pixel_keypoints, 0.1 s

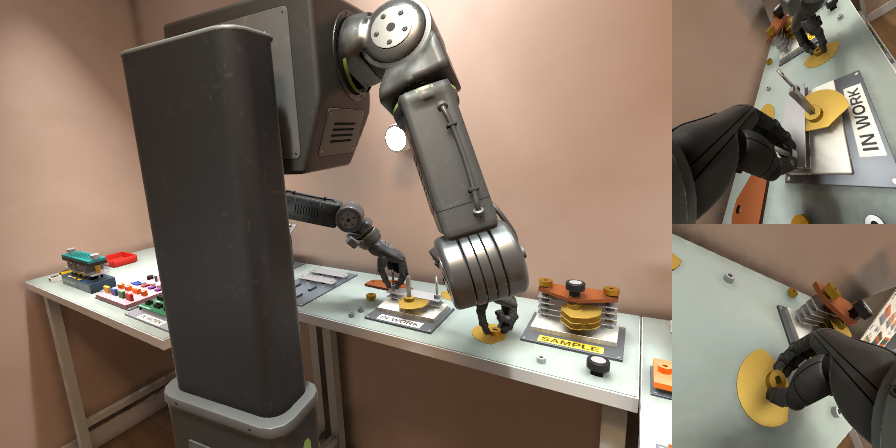R 334 217 847, 8 98 21, 99 -10 13, 21, tips 13 21 105, 20 54 106, 5 54 106, -9 34 56, -18 33 50. L 143 152 1020, 8 98 20, -99 5 12, 6, tips 12 -30 104, 20 -49 105, 5 -49 105, -8 -36 47, -18 -35 43. Base. Camera 425, -8 -98 -20

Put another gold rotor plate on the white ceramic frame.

R657572500651654501663652499t500506499i499494499m500498499r500500499l500500500 L553522501552591500560591501t501488496i499506498m501505498r500500500l500500500 B500500500
